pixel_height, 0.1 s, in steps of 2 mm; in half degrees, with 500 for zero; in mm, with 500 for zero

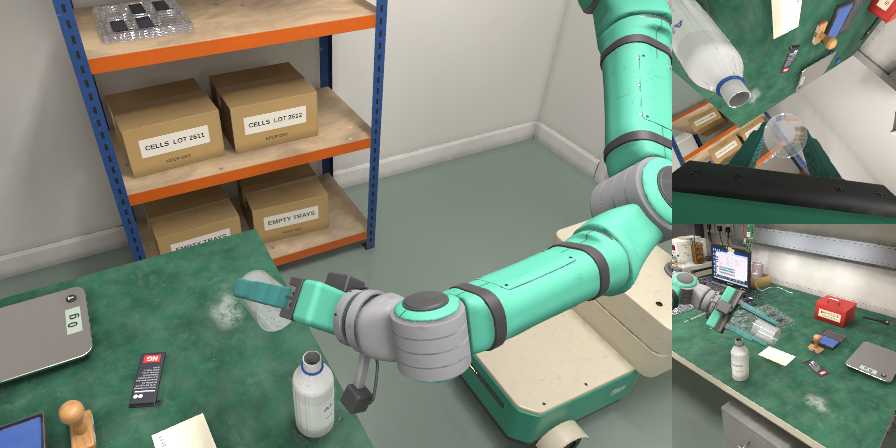R -100 538 517, -71 40 59, -65 -70 -30, 58. Camera 1489, 0 63 78, 100 0 0

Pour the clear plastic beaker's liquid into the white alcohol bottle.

R254290473486507492497
